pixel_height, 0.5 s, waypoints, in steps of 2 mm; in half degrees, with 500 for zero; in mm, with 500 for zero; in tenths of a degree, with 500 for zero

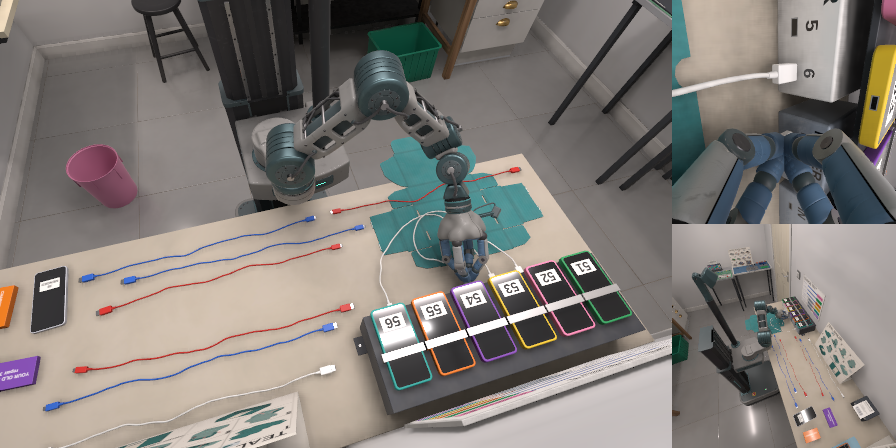R 338 806 332, 21 65 -73, -55 -54 -64, 0, tips 0 -9 159, 8 0 158, 0 9 158, -9 0 159. Base. Camera 1668, 2 86 50, 100 -2 0

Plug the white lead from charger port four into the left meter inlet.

R468276431499500499500t500532477i457500463m500458463r543500462 B500500500
